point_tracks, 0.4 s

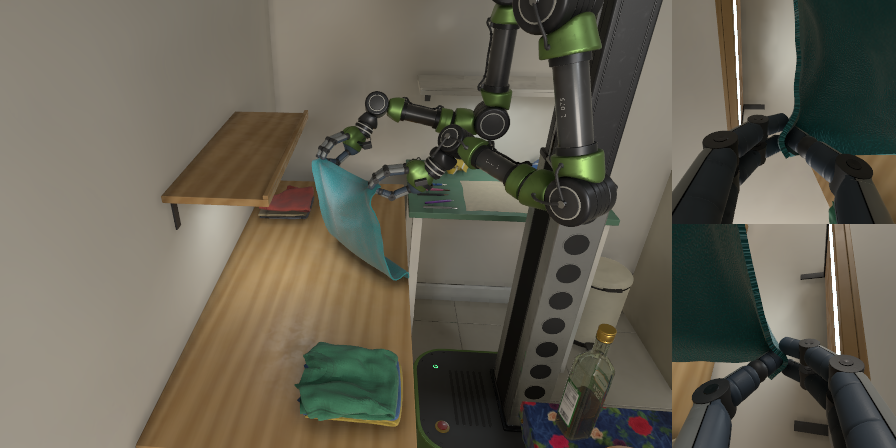R -37 -201 1463, -78 49 -39, -18 -77 -61, 0, tips 0 -10 146, 12 4 147, -12 4 147. L 101 -99 1287, -97 20 10, 23 84 49, 0, tips 0 7 145, 12 -4 146, -12 -6 147. Base. Camera 891, -1 -86 -51
0: (353.5, 138.5, 1.510)
1: (323.2, 158.3, 1.469)
2: (321.9, 152.6, 1.457)
3: (0.000, -0.010, 0.146)
4: (0.012, 0.004, 0.147)
5: (-0.012, 0.004, 0.147)
10: (419.1, 175.2, 1.275)
11: (374.3, 188.4, 1.292)
12: (372.9, 181.6, 1.283)
13: (0.000, 0.007, 0.145)
14: (0.012, -0.004, 0.146)
15: (-0.012, -0.006, 0.147)
base: (0.000, 0.000, 0.000)

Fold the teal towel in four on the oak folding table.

0: (330.9, 166.7, 1.504)
1: (300.3, 188.7, 1.468)
2: (298.5, 183.3, 1.455)
3: (0.000, 0.016, 0.131)
4: (0.012, -0.016, 0.136)
5: (-0.012, -0.017, 0.136)
10: (392.6, 209.1, 1.270)
11: (348.7, 223.3, 1.291)
12: (346.7, 216.9, 1.281)
13: (0.000, -0.018, 0.131)
14: (0.012, 0.015, 0.136)
15: (-0.012, 0.015, 0.136)
